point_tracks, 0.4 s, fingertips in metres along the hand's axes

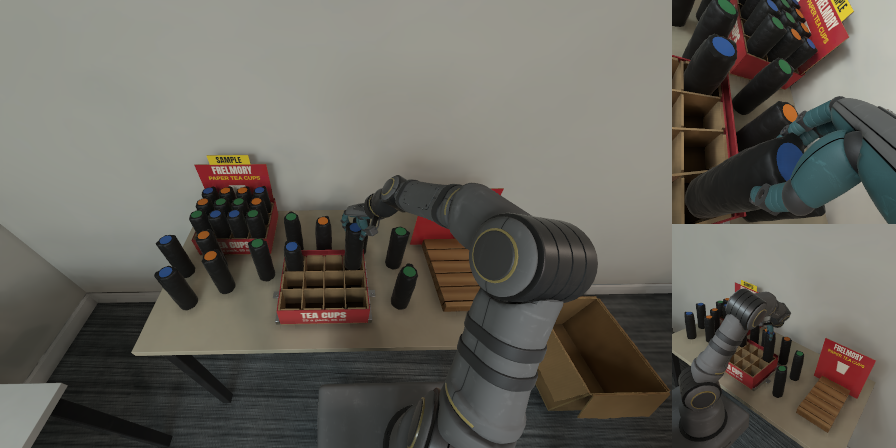R 51 22 755, 0 70 71, -72 -49 48, 37, tips 13 14 104, 18 63 106, 3 63 105. Base. Camera 1541, 0 -70 -71
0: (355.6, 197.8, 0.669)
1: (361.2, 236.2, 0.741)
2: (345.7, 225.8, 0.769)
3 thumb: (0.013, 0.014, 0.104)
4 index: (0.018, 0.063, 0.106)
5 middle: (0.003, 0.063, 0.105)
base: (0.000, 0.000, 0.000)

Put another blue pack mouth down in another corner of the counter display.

0: (355.3, 206.1, 0.686)
1: (358.7, 241.1, 0.762)
2: (347.7, 233.4, 0.782)
3 thumb: (0.014, 0.026, 0.102)
4 index: (0.018, 0.056, 0.104)
5 middle: (0.003, 0.058, 0.104)
